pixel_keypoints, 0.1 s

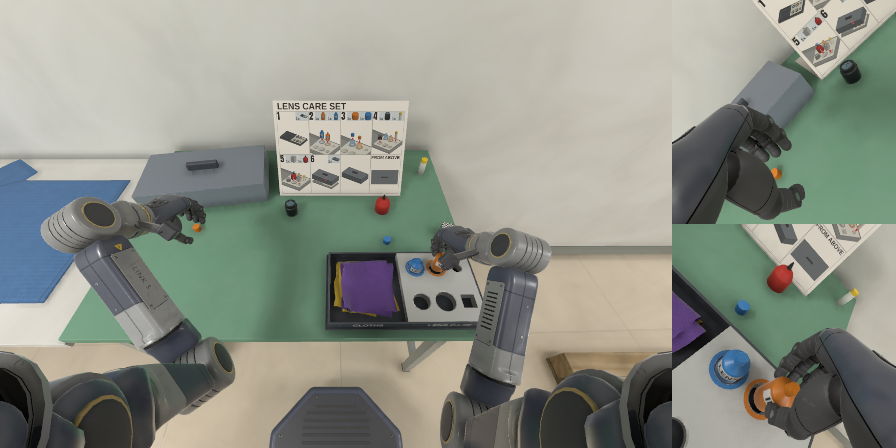R 269 89 669, 1 62 79, -21 -77 61, 26, tips 15 25 124, 21 66 125, 4 67 126, -12 60 122, -28 62 109. L -339 12 622, 2 51 86, -17 85 -50, 40, tips 15 -19 124, 21 -74 125, 4 -74 125, -12 -75 122, -28 -77 109. Base. Head 0 52. Camera 1498, 0 -62 -78

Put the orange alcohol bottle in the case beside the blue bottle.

R619508501605558507600543494t500514497i500493498m501494498l500500500 L329462500354520503363492497t500500500i500500500m500500500r500499500l500499500 B500500500 E500499
